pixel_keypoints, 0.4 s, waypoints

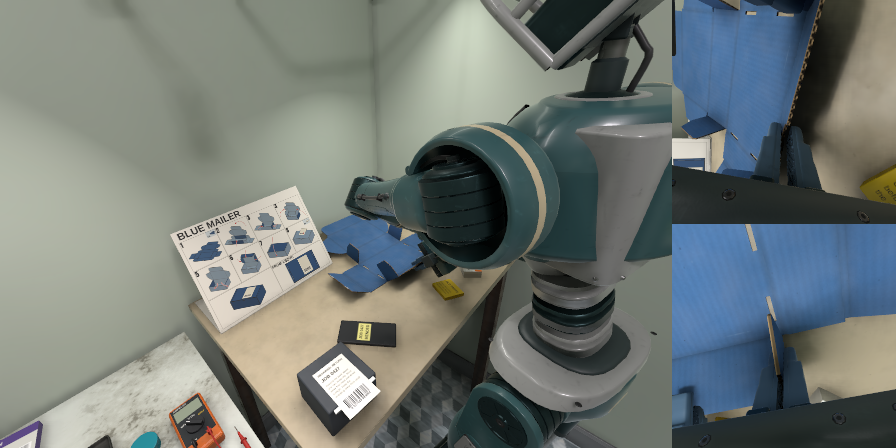R 330 75 1030, 13 90 43, 79 -35 50, 2. L 257 129 952, -37 40 84, 50 85 -18, 8. Base. Camera 615, -10 -88 -46

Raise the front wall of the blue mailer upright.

R595484502592535499598529504 L605542500581563501578556499 B500500500
